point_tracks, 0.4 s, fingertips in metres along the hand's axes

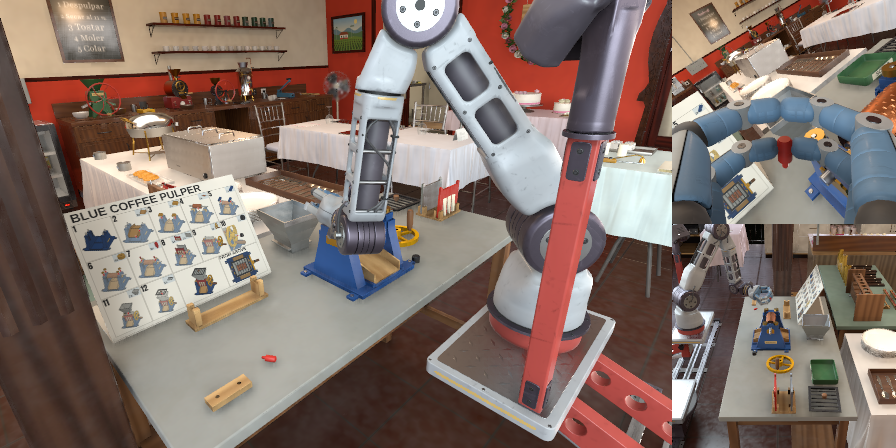R -22 -55 963, -27 -30 92, 89 29 35, 0, tips 18 -8 130, 18 5 130, -18 13 130, -18 -12 130. Base. Camera 550, -3 -92 -38
0: (339.4, 214.2, 0.853)
1: (322.2, 199.3, 0.959)
2: (329.5, 201.9, 0.966)
3 thumb: (0.018, -0.008, 0.130)
4 index: (0.018, 0.005, 0.130)
5 middle: (-0.018, 0.013, 0.130)
6 ring: (-0.018, -0.012, 0.130)
base: (0.000, 0.000, 0.000)

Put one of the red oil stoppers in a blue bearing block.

0: (349.6, 225.2, 0.892)
1: (331.7, 205.4, 0.993)
2: (339.3, 204.6, 0.998)
3 thumb: (0.018, -0.006, 0.129)
4 index: (0.018, 0.003, 0.129)
5 middle: (-0.018, 0.011, 0.129)
6 ring: (-0.018, -0.009, 0.129)
